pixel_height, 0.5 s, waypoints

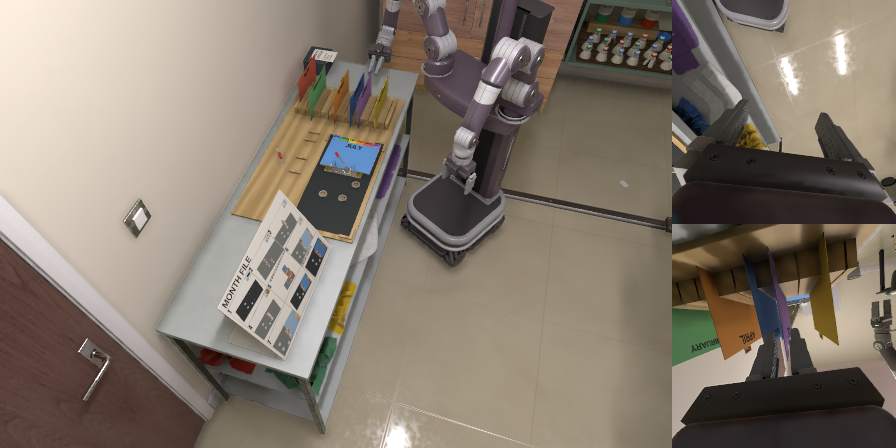R 78 1344 1767, -34 33 -88, 93 1 -36, 20. L 351 1368 1144, 0 100 0, 65 0 -76, 94. Base. Camera 1482, -5 81 58, 100 6 0

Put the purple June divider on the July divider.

R372078101503496503500 L456181114 B500500500
